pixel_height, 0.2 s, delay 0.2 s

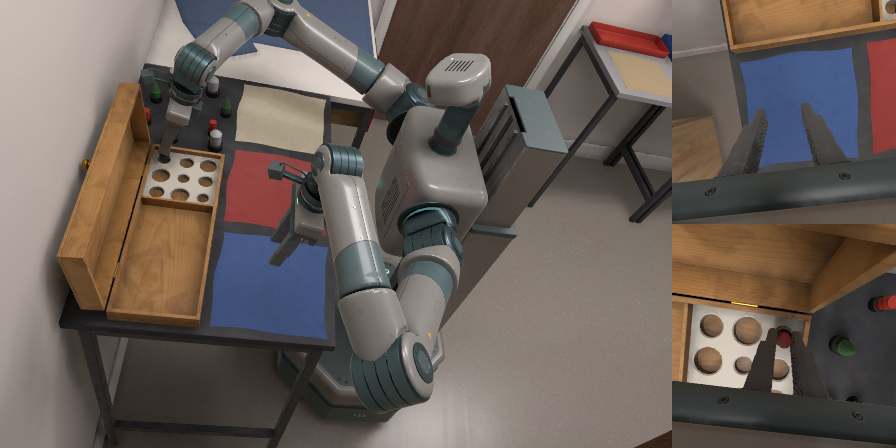R -195 984 981, -25 97 -1, -2 0 100, 18. L 87 876 640, -24 97 0, -2 0 100, 45. Base. Camera 1054, 18 76 63, 97 -23 0

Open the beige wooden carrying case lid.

R164144070500500500497 B500500500
